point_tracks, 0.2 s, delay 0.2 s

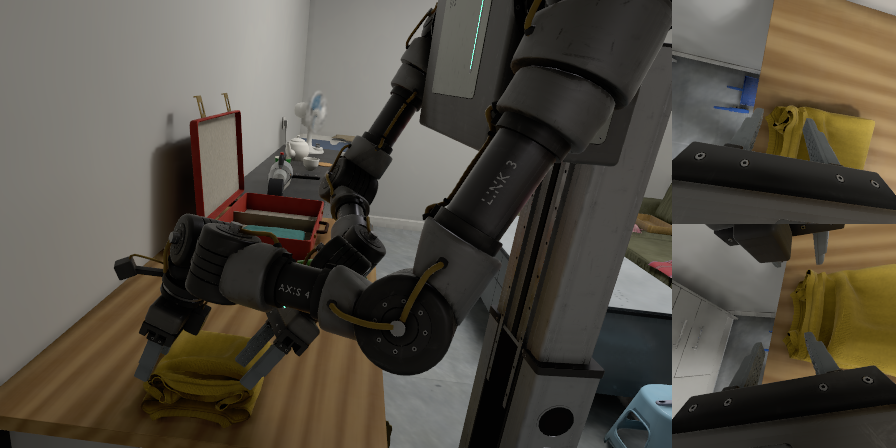R -134 218 683, -68 73 -7, -31 -20 93, 56. L -274 202 681, -45 84 30, 7 -30 95, 56. Base. Camera 520, 10 -95 -31
0: (300.5, 307.8, 0.690)
1: (249.8, 380.2, 0.647)
2: (243.4, 355.0, 0.718)
10: (181.3, 293.7, 0.645)
11: (164.3, 342.8, 0.717)
12: (141.4, 372.4, 0.644)
base: (0.000, 0.000, 0.000)

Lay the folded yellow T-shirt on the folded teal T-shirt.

0: (301.9, 303.1, 0.697)
1: (251.3, 374.0, 0.652)
2: (244.9, 350.2, 0.723)
10: (184.5, 288.1, 0.650)
11: (166.6, 336.9, 0.723)
12: (144.0, 365.6, 0.650)
base: (0.000, 0.000, 0.001)
